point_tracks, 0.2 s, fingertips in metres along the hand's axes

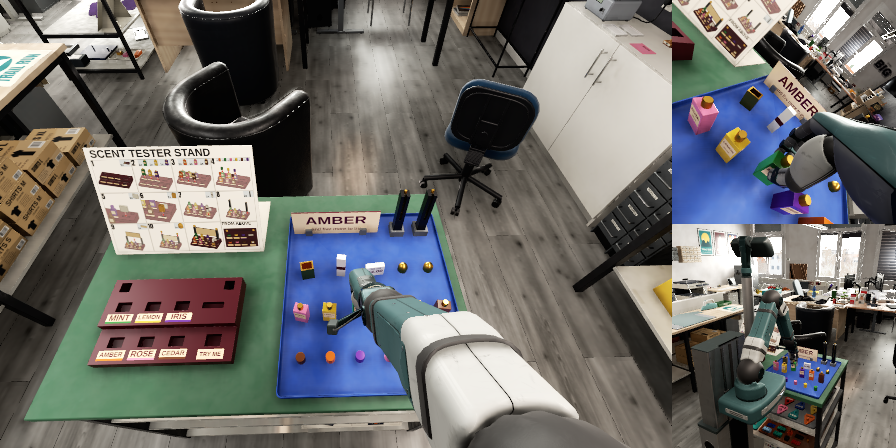R 51 177 728, 0 61 79, -11 -79 60, 17, tips 15 31 124, 21 62 126, 4 63 125. Base. Head 87 53. Camera 776, 0 -61 -80
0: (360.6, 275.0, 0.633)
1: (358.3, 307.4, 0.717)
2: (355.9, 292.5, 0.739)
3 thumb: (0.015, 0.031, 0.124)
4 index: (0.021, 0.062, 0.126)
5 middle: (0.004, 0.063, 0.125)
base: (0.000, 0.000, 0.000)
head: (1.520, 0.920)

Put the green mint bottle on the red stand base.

0: (365.1, 257.9, 0.604)
1: (361.5, 290.7, 0.693)
2: (360.1, 281.7, 0.706)
3 thumb: (0.017, 0.049, 0.119)
4 index: (0.020, 0.049, 0.121)
5 middle: (0.004, 0.058, 0.124)
